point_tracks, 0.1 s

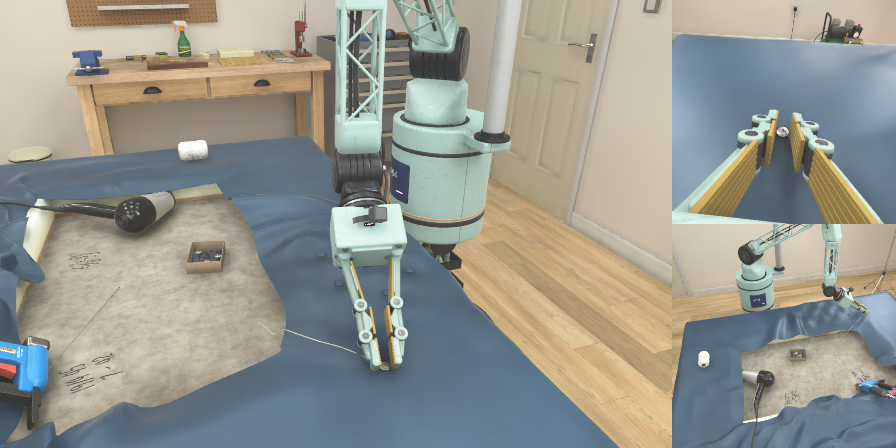R 74 196 787, 11 87 -48, -99 6 -10, 19. Base. Camera 1375, -1 -90 -44
0: (372.3, 278.5, 0.844)
1: (395.7, 349.8, 0.789)
2: (370.8, 352.0, 0.785)
base: (0.000, 0.000, 0.000)

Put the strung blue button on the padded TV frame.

0: (372.7, 278.4, 0.844)
1: (404.4, 349.0, 0.790)
2: (361.9, 352.6, 0.784)
